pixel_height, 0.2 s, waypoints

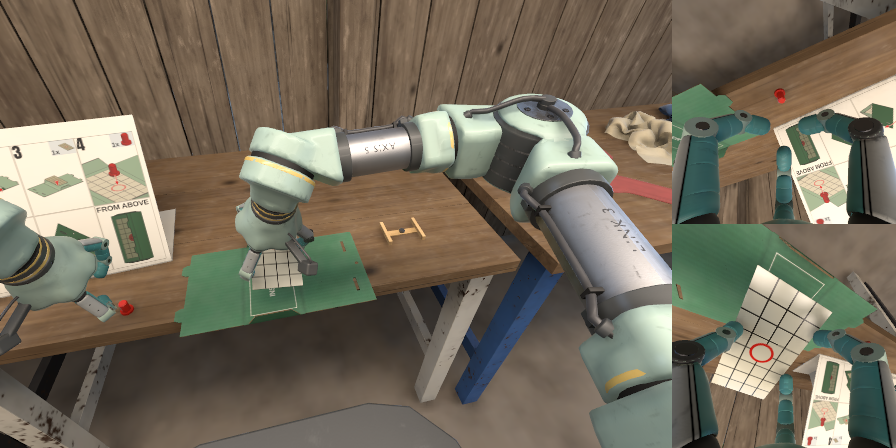R -124 395 401, -28 89 36, -95 -19 -26, 82, tips 0 -59 146, 37 25 146, -37 25 146. L -375 406 321, -15 89 43, -93 2 -36, 35, tips 0 26 133, 22 -12 132, -22 -12 133. Base. Camera 512, 0 64 77, 100 0 0

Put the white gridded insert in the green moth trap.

R261251108493500495485t500509500i498495500m502496500 L094289107500500500501t500500500i500500500m500500500 B500500500
